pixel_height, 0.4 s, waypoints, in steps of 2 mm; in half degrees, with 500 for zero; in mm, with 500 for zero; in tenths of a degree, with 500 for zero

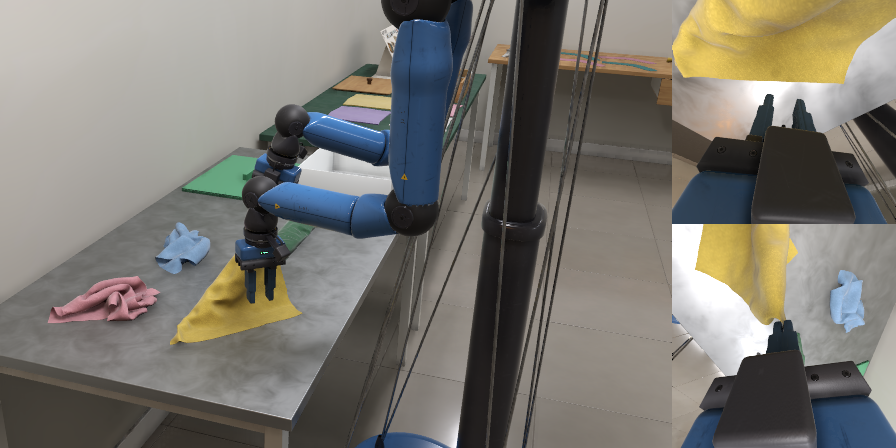R -136 613 1542, -26 96 8, -92 -27 27, 2. L -132 729 1356, -1 100 0, 92 1 39, 30. Base. Camera 1612, 2 38 92, 100 -4 0

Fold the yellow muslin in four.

R265210500500500500498 L273301429500498500500 B500500500
